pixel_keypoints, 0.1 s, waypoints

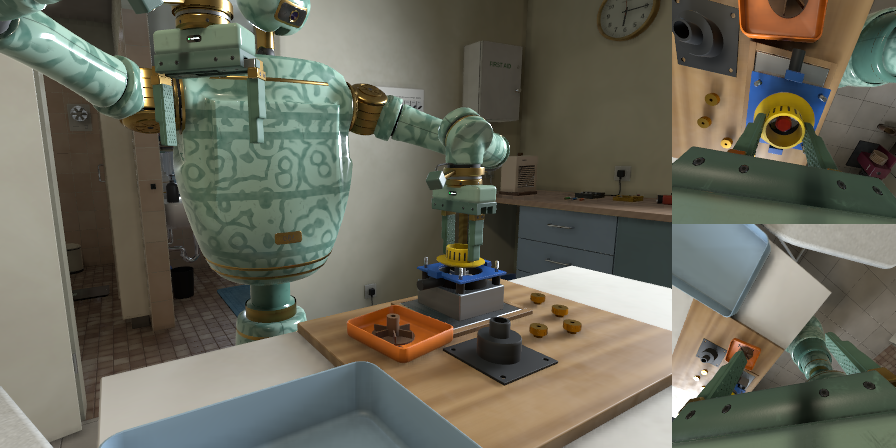R -155 -111 507, 2 99 16, -97 -2 23, 110. L 228 49 748, 1 99 16, -48 -13 87, 51. Base. Camera 309, -2 -99 -17

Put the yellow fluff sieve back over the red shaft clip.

R369213500424363501330368498 L625455502611547498636558510 B500500500
